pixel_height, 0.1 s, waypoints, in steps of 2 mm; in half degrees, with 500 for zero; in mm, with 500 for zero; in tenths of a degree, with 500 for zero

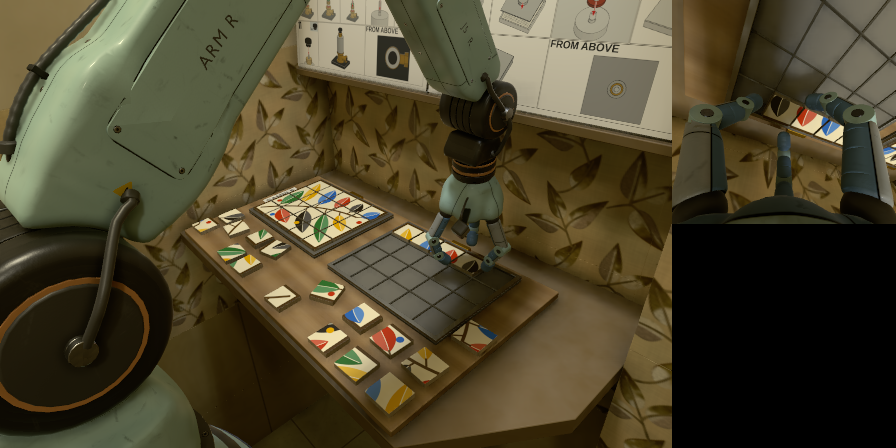R 175 436 606, 3 100 9, -60 -6 80, 56, tips 0 -36 146, 31 18 146, -32 18 146. Base. Camera 1294, -5 51 86, 100 9 0

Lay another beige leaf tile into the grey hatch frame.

R460262433501499499501t500500500i500500500m500500500 B500500500
